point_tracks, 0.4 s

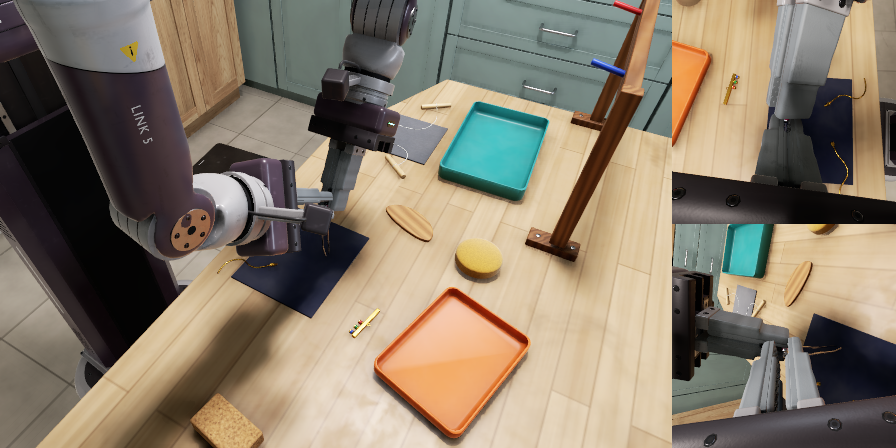R -21 -21 584, 53 -5 85, 8 100 0, 11. L -3 -31 610, -26 94 22, -81 -34 48, 4. Camera 531, 0 -69 -72
0: (249.6, 207.4, 0.483)
1: (316.4, 192.8, 0.584)
2: (318.5, 218.3, 0.584)
10: (358.4, 103.0, 0.583)
11: (324.7, 195.4, 0.616)
12: (340.2, 201.4, 0.604)

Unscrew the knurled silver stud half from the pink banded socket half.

0: (249.0, 208.0, 0.484)
1: (324.4, 196.3, 0.579)
2: (309.6, 214.3, 0.592)
10: (358.5, 103.1, 0.583)
11: (326.1, 195.9, 0.615)
12: (339.0, 200.9, 0.605)
